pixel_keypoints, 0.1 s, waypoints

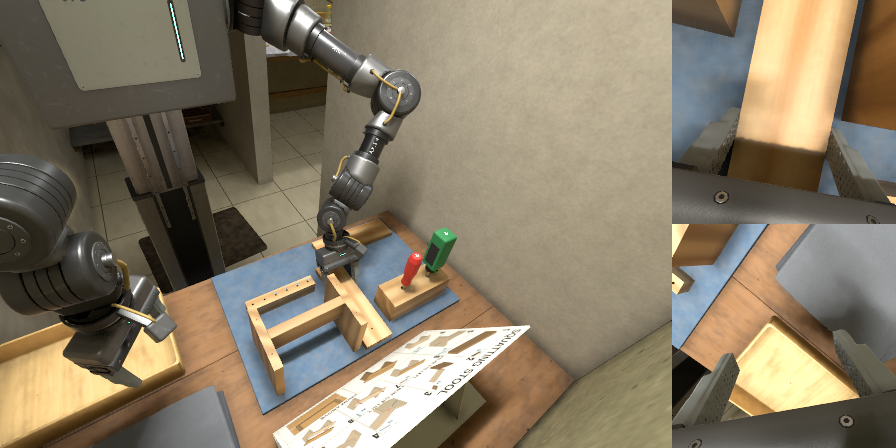R -287 188 474, -4 67 74, -8 74 -67, 85. L 17 167 847, 11 91 39, -86 28 -42, 74. Base. Camera 723, 9 -73 -68

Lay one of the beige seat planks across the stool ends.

R271630496327634498294738499 L500531498492599500519581497 B499500500
